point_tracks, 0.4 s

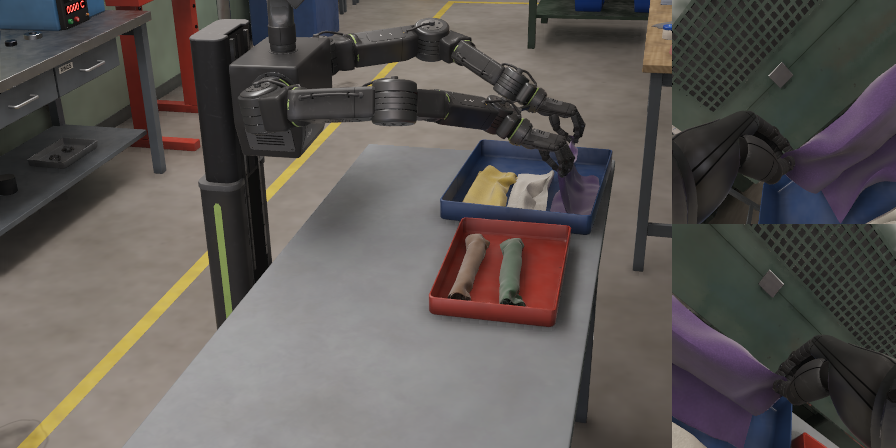R 512 -121 2119, 40 87 28, 85 -25 -46, 0, tips 13 37 103, 17 49 106, 4 47 104, -11 42 102, -23 45 92. L 580 -208 2295, 40 87 28, -85 25 46, 0, tips 13 -36 102, 18 -48 105, 3 -47 104, -11 -43 102, -23 -45 92. Base. Camera 1757, -5 -90 -43
0: (542.7, 121.6, 2.086)
1: (556.5, 170.7, 2.124)
2: (565.0, 168.3, 2.115)
3: (0.013, 0.037, 0.103)
4: (0.017, 0.049, 0.106)
5: (0.004, 0.047, 0.104)
6: (-0.011, 0.042, 0.102)
7: (-0.023, 0.045, 0.092)
10: (554.8, 93.7, 2.262)
11: (567.3, 139.4, 2.300)
12: (575.2, 137.1, 2.290)
13: (0.013, -0.036, 0.102)
14: (0.018, -0.048, 0.105)
15: (0.003, -0.047, 0.104)
16: (-0.011, -0.043, 0.102)
17: (-0.023, -0.045, 0.092)
base: (0.000, 0.000, 0.000)

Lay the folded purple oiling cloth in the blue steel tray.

0: (533.0, 128.2, 2.100)
1: (545.1, 177.1, 2.139)
2: (553.6, 175.0, 2.130)
3: (0.014, 0.047, 0.099)
4: (0.017, 0.040, 0.102)
5: (0.003, 0.046, 0.104)
10: (546.3, 100.0, 2.275)
11: (557.5, 145.7, 2.314)
12: (565.4, 143.6, 2.305)
13: (0.014, -0.043, 0.099)
14: (0.017, -0.041, 0.102)
16: (-0.011, -0.044, 0.102)
17: (-0.023, -0.046, 0.092)
